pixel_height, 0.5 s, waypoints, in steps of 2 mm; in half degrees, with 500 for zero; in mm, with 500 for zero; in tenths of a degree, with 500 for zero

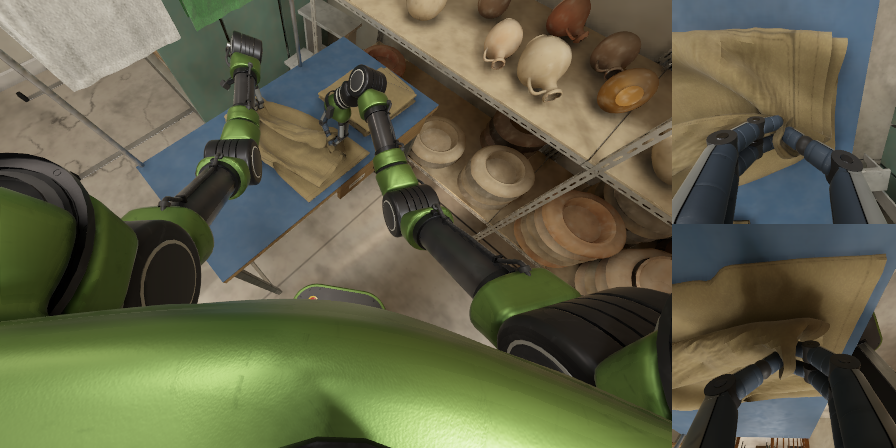R -16 681 560, -18 97 -17, 76 3 -65, 0, tips 0 -7 141, 12 8 145, -12 9 144. L -291 687 713, -5 100 -4, -59 1 80, 0, tips 0 6 141, 12 -10 145, -12 -11 145. Base. Camera 1549, 0 94 35, 100 0 0

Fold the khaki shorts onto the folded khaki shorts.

R332138430499501500500t500515493i500486494m500486493 L255104429500500501500t500486493i500516493m500516493 B500500500
